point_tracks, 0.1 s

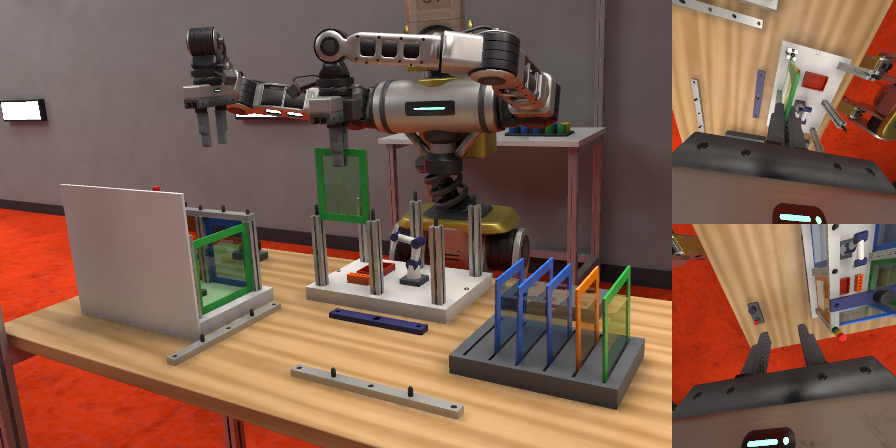R -268 -186 1499, 7 97 24, -56 23 -79, 39. L 8 -121 1281, 7 97 25, 56 -24 79, 2. Base. Camera 477, -7 -97 -24
0: (207.4, 83.5, 1.470)
1: (222.9, 137.0, 1.522)
2: (204.0, 140.6, 1.475)
10: (335.0, 94.5, 1.251)
11: (342.4, 158.0, 1.290)
12: (335.9, 159.9, 1.272)
base: (0.000, 0.000, 0.000)

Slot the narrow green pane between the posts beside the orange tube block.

0: (207.5, 83.5, 1.470)
1: (222.9, 137.0, 1.522)
2: (204.1, 140.7, 1.475)
10: (335.7, 103.8, 1.255)
11: (342.7, 166.9, 1.293)
12: (336.8, 168.8, 1.277)
base: (0.000, 0.000, 0.001)
